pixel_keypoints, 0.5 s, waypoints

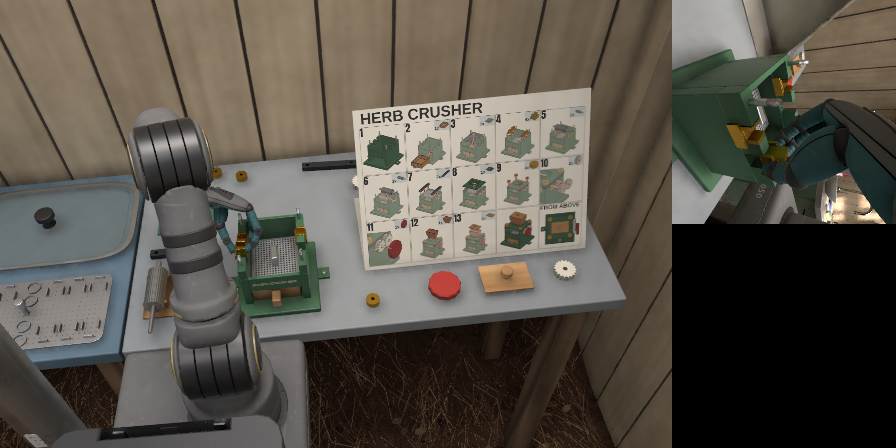R -166 38 1094, 12 96 25, 99 -13 0, 15, tips 13 26 105, 18 54 106, 4 53 105. Base. Camera 956, -5 -66 -75

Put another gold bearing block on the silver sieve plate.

R391443508400543512411540511t502511497i499489497m500498500 B500500500
